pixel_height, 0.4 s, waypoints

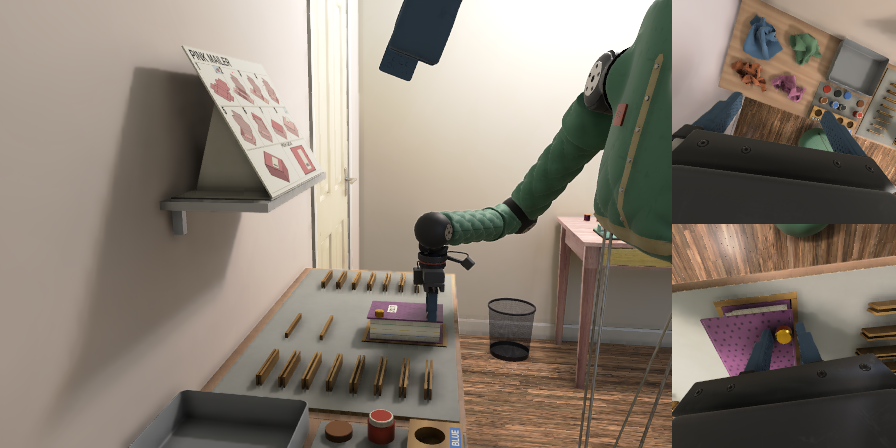R 227 488 1250, 0 100 0, -7 0 -100, 33. L 38 -32 286, -36 93 1, 5 0 100, 110. Base. Camera 573, 0 21 98, 100 1 0

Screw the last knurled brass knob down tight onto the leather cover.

R430312085499398499500 L408046604500501499500 B500500500
